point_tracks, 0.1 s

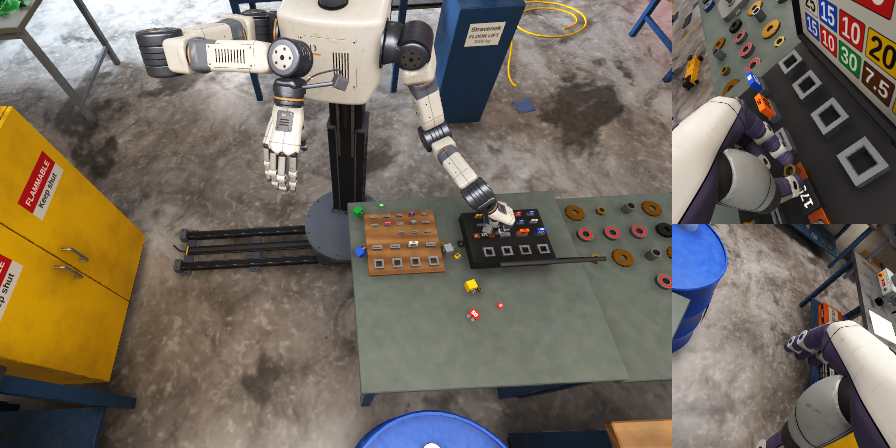R -87 -129 819, 4 50 86, -22 85 -48, 96, tips 15 -12 123, 21 106 124, 4 106 125, -13 107 122, -28 104 102. L 511 25 1189, 5 51 86, -100 1 5, 2, tips 15 -35 125, 16 -60 126, 6 -43 74, -10 -40 66, -22 -39 59. Base. Camera 2019, -4 -50 -86
0: (288.1, 126.1, 0.716)
1: (302.9, 146.0, 0.848)
2: (289.0, 186.1, 0.791)
3: (0.015, -0.012, 0.123)
4: (0.021, 0.106, 0.124)
5: (0.004, 0.106, 0.125)
6: (-0.013, 0.107, 0.122)
7: (-0.028, 0.104, 0.102)
10: (505.7, 210.9, 1.086)
11: (489.2, 230.8, 1.190)
12: (495.9, 230.8, 1.188)
13: (0.015, -0.035, 0.125)
14: (0.016, -0.060, 0.126)
15: (0.006, -0.043, 0.074)
16: (-0.010, -0.040, 0.066)
17: (-0.022, -0.039, 0.059)
base: (0.000, 0.000, 0.000)

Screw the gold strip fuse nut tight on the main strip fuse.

0: (288.6, 126.2, 0.716)
1: (303.3, 146.1, 0.847)
2: (289.4, 186.2, 0.791)
10: (505.7, 211.6, 1.089)
11: (489.1, 230.5, 1.194)
12: (495.5, 231.8, 1.191)
13: (0.016, -0.046, 0.121)
14: (0.018, -0.049, 0.122)
15: (0.006, -0.043, 0.071)
16: (-0.010, -0.040, 0.063)
17: (-0.021, -0.039, 0.057)
